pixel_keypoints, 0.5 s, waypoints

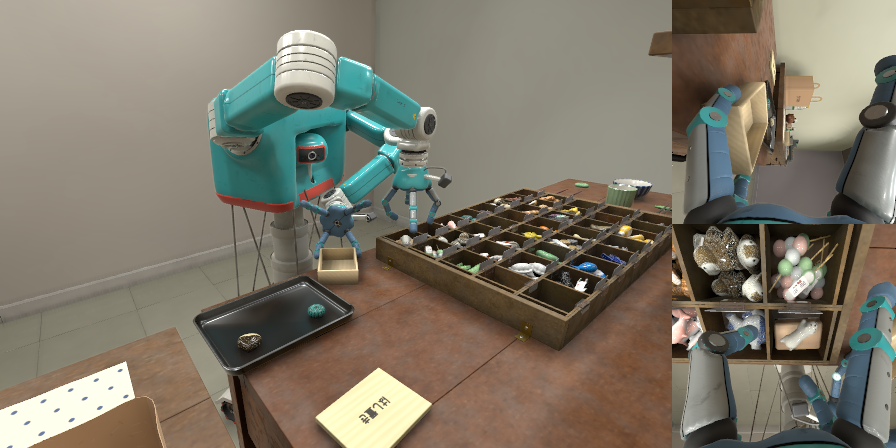R 172 -12 822, 2 93 36, -99 -2 13, 64, tips 0 -44 123, 96 0 109, 0 33 115, -96 0 108. L 3 26 794, 1 39 -92, 69 -67 -28, 126, tips 0 98 105, 66 0 124, 0 -66 124, -102 0 102. Camera 373, -3 -94 -35

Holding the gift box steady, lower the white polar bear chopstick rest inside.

R575416500583491503561491497t500519488i500500500m500486497r500500500 L500487500523483500479547501t500500500i496500501m500503501r501500500
